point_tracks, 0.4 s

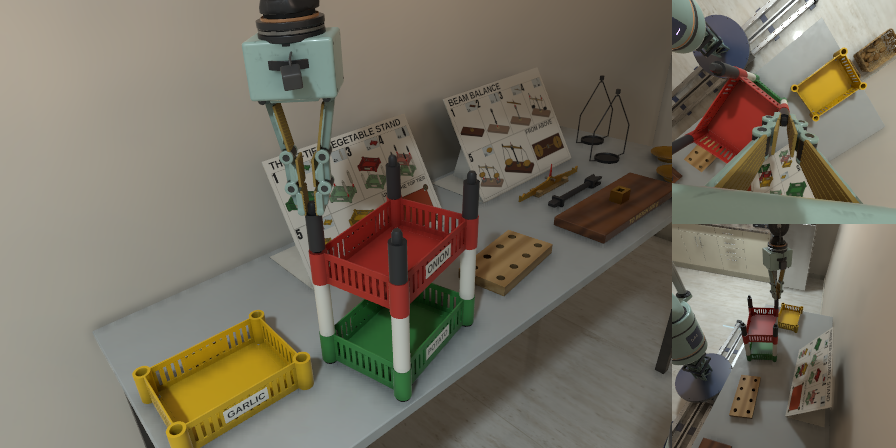R -38 -40 810, 8 87 49, -99 1 16, 14. Base. Camera 683, -9 -87 -48
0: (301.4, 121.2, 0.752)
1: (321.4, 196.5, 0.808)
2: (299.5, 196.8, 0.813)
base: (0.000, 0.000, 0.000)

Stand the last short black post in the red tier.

0: (302.8, 134.9, 0.763)
1: (317.9, 208.3, 0.819)
2: (305.3, 208.5, 0.822)
